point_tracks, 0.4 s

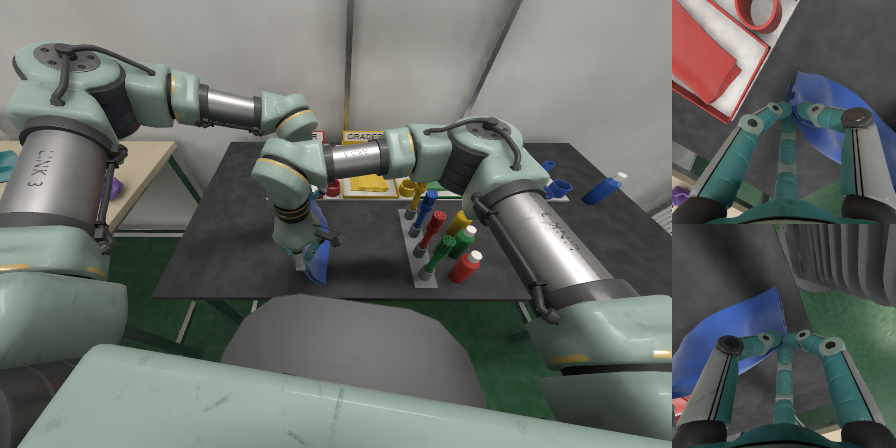R -74 80 509, 1 68 74, -82 43 -38, 1, tips 0 -12 144, 6 3 142, -5 4 142. L -87 -91 639, -2 45 89, 90 39 -18, 11, tips 0 26 143, 7 6 148, -2 5 146. Base. Head 8 52. Camera 1384, 0 -61 -79
0: (294.8, 222.3, 0.421)
1: (306.3, 256.0, 0.513)
2: (298.3, 260.4, 0.505)
3: (0.000, -0.012, 0.144)
4: (0.006, 0.003, 0.142)
5: (-0.005, 0.004, 0.142)
10: (299.5, 162.0, 0.532)
11: (309.5, 193.1, 0.636)
12: (299.9, 189.1, 0.642)
13: (0.000, 0.026, 0.143)
14: (0.007, 0.006, 0.148)
15: (-0.002, 0.005, 0.146)
base: (0.000, 0.000, 0.000)
head: (0.141, 0.908)

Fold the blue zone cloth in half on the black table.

0: (279.4, 228.7, 0.435)
1: (293.8, 259.8, 0.528)
2: (284.5, 264.9, 0.519)
3: (0.000, 0.004, 0.135)
4: (-0.011, -0.006, 0.130)
5: (0.011, -0.007, 0.130)
10: (287.1, 168.4, 0.547)
11: (302.4, 199.3, 0.650)
12: (286.0, 192.3, 0.659)
13: (0.000, 0.017, 0.140)
14: (-0.027, 0.015, 0.123)
15: (0.026, 0.014, 0.124)
